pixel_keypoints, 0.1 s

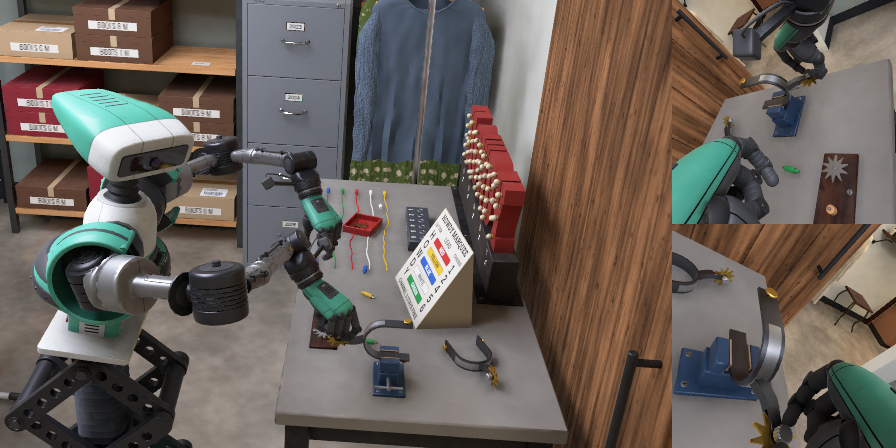R 4 243 1664, 1 92 39, 84 20 -51, 7, tips 18 31 106, 18 62 108, 6 45 63, -10 42 56, -22 42 51. L -46 73 1863, -5 90 42, -59 -37 72, 34, tips 15 -13 109, 15 -81 110, 6 -43 74, -10 -40 66, -21 -39 60. Base. Camera 1033, 5 -90 -42

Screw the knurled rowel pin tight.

R500596498494669497509669503t500496500i500506499m500499505r500498503l500499501 L482475500472536501487552498t499500500i500500500m500500500r500499499l501500499 B500500500
